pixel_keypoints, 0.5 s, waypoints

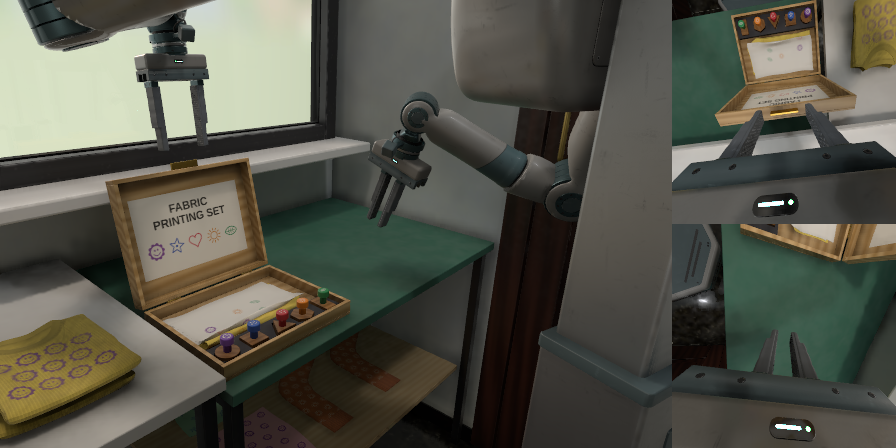R 96 -15 1121, -28 80 52, -69 -55 47, 22. L -305 -163 983, 7 97 25, -66 23 -71, 77. Base. Camera 502, 3 -94 -33

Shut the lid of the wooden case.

L342312514329408517369399511 B500500500
